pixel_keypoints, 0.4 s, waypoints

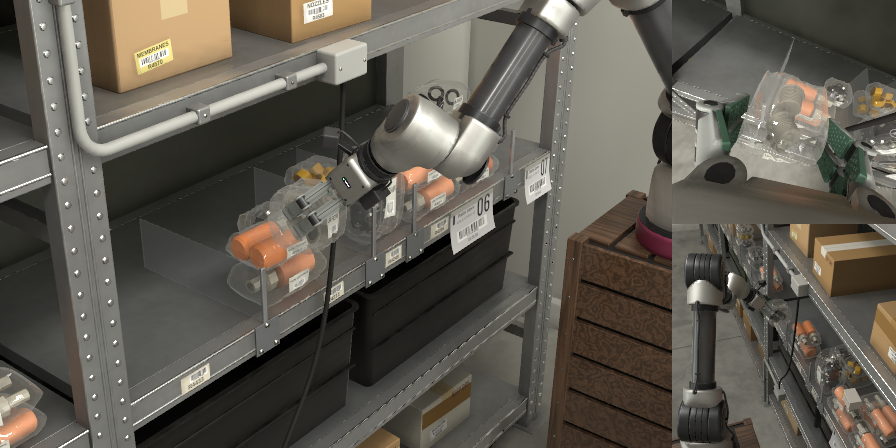R -31 -24 1588, -59 43 68, 57 -37 73, 91. Camera 1692, -1 -89 -45

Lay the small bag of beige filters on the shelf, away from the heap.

R429481497366552499407513495
